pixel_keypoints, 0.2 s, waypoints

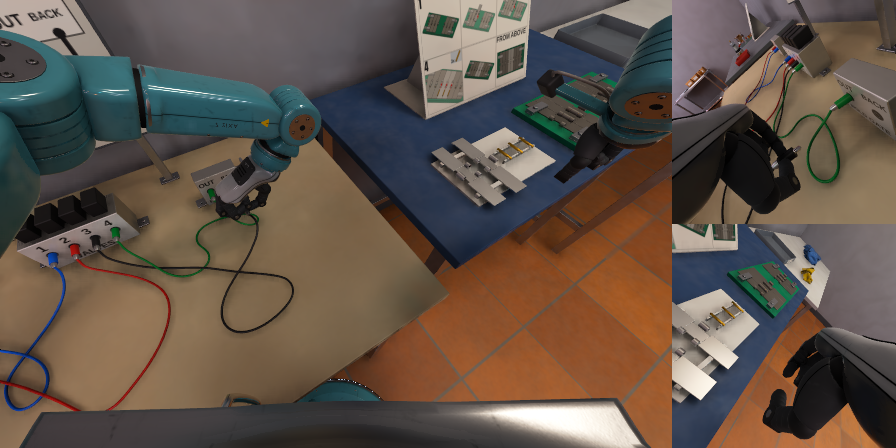R 376 -80 432, 0 56 83, 86 -43 29, 11, tips 18 29 106, 18 65 108, 6 44 74. L -175 -21 537, -9 55 83, 82 -43 37, 0, tips 18 -37 105, 19 -57 107, 7 -45 63. Base. Head -1 56. Camera 493, 0 -56 -83

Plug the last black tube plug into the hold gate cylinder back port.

R802321499726431498740418501t500500500i500500500m500500500 L396417507417478508404485504t503483490i504517488m500500500 B500500500 E501499
